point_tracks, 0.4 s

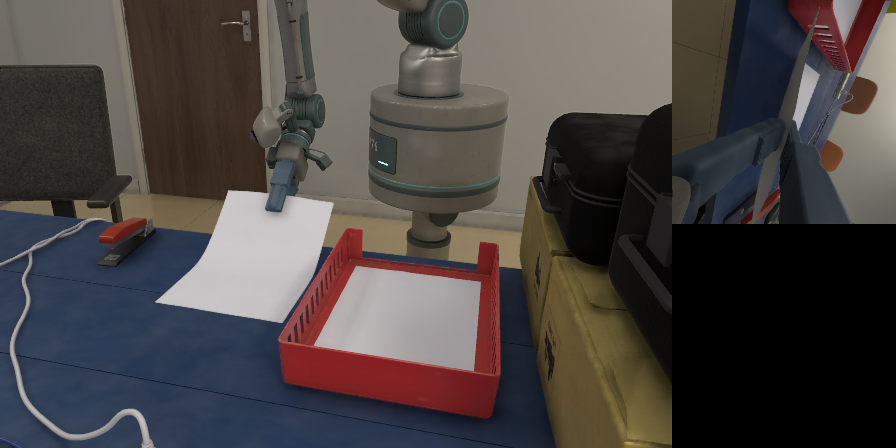R -118 -33 1082, -20 85 -48, -15 -52 -84, 1. Camera 479, 0 -92 -40
0: (289.3, 157.2, 1.140)
1: (275.7, 209.0, 1.091)
2: (273.0, 203.1, 1.072)

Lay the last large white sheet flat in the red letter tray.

0: (282.4, 111.6, 1.072)
1: (267.6, 164.8, 1.023)
2: (264.8, 158.0, 1.006)
